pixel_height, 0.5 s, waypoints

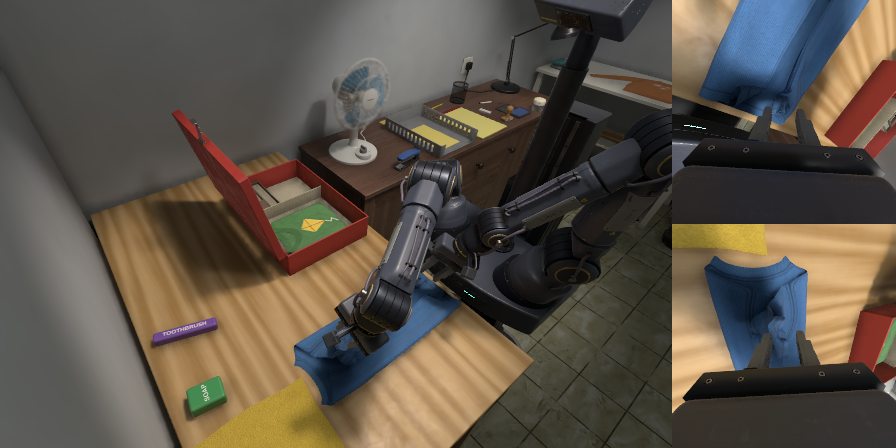R 39 713 445, -25 91 32, -57 -41 72, 34. L 264 724 639, -44 88 18, -83 -47 29, 34. Base. Camera 802, 1 66 75, 100 -2 0

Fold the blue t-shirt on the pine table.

R326316101479469476500 L437295110479551483500 B500500500
